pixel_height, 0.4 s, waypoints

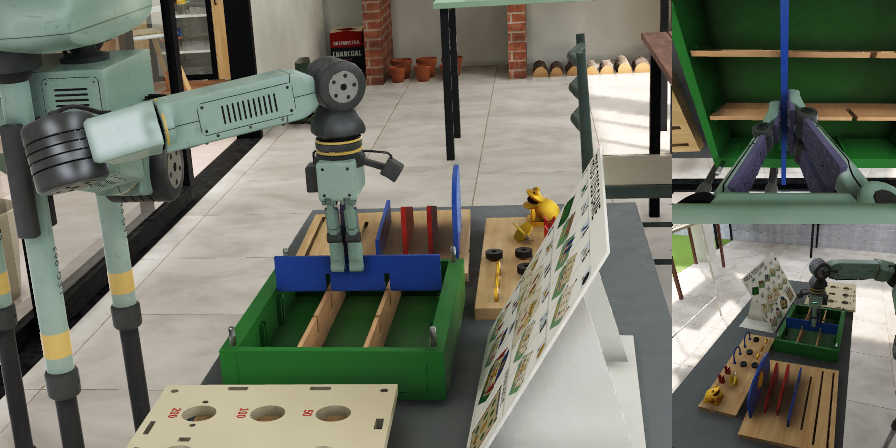R -20 499 1481, 0 100 0, -18 0 -98, 5. Base. Camera 611, -2 29 96, 100 7 0

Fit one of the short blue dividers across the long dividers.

R348274086500500500495 B500500500
